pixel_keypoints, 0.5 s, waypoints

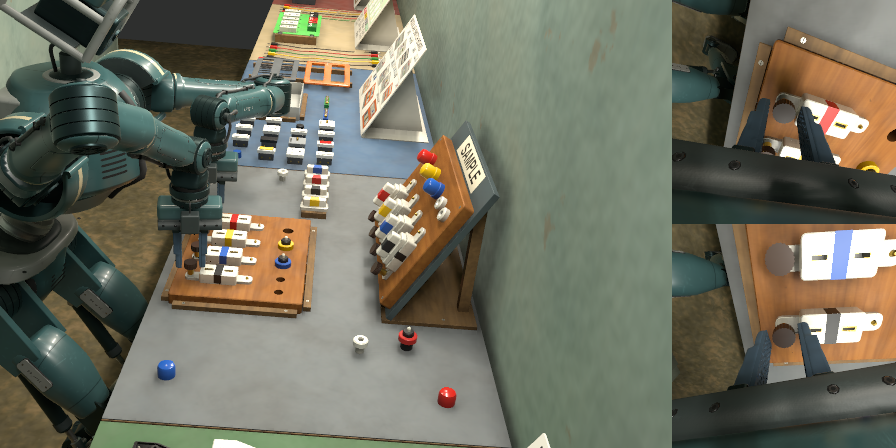R -265 65 1421, -8 88 47, 98 -1 18, 30. L -261 -32 1606, -8 88 47, 99 3 11, 31. Base. Camera 1595, 8 -88 -46

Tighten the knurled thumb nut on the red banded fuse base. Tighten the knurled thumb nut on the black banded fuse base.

R354463501349562486361540514 L374394501380466514368483487 B500500500
